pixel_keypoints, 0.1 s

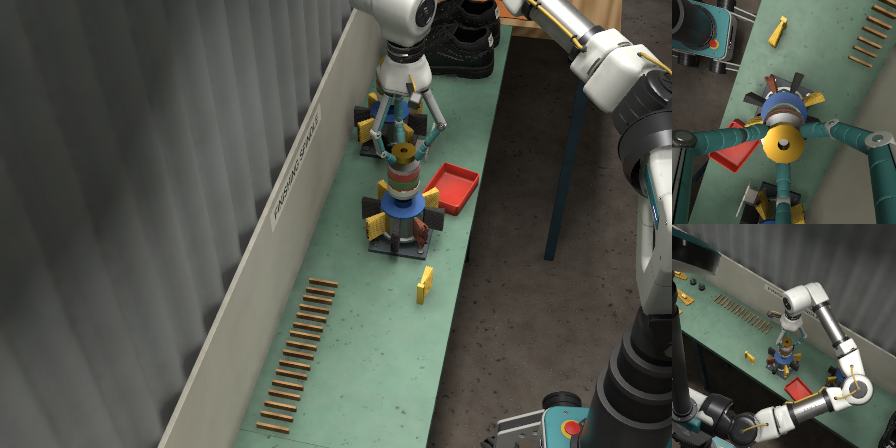R 119 -126 1489, 5 70 71, -92 -24 30, 37, tips 0 -25 199, 21 12 199, -22 12 199. Camera 1195, -4 -70 -71

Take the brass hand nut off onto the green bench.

R567306499578386507555392492t500512497i485492495m516492495
